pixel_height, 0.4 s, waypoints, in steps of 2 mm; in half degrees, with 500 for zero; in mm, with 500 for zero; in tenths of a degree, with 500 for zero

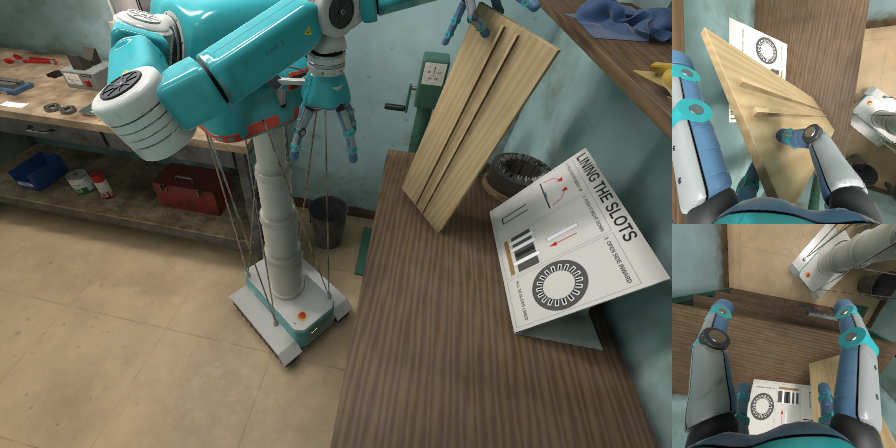R -10 323 543, 0 100 0, 73 0 69, 126, tips 0 -73 123, 72 0 123, 0 72 123, -72 0 123. L 304 185 728, 28 87 -41, -83 1 -55, 4, tips 0 -2 117, 99 0 106, 0 -20 121, -99 0 106. Base. Camera 1605, 2 71 71, 100 -3 0

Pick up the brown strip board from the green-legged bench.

R324139641t500500500i500500500m500500500r500500500 L470031707492505495496t500487488i500500500m500521489r500500500 B500500500
